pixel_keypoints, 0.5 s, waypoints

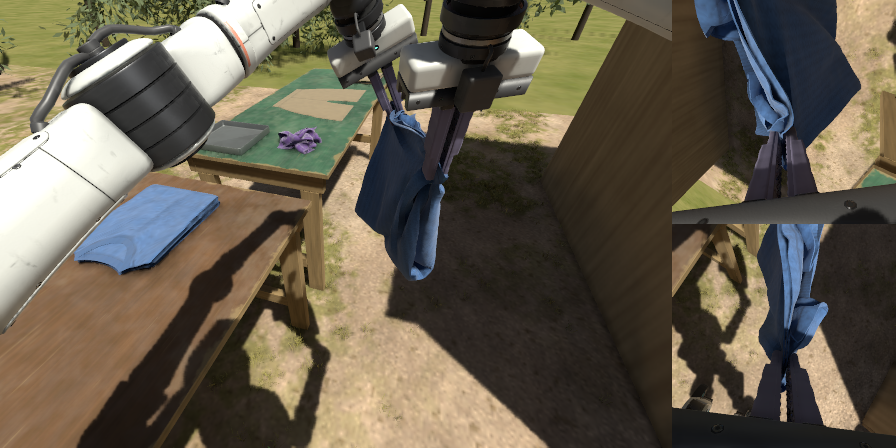R 145 -82 414, 7 56 82, 99 -14 1, 7. L 117 -212 553, 44 44 78, -88 38 28, 7. Base. Head 14 40. Camera 1379, 0 -76 -65

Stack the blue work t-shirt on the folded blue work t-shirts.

R620299499590417499604413499 L538255501553340499563333502 B500500498 E500500
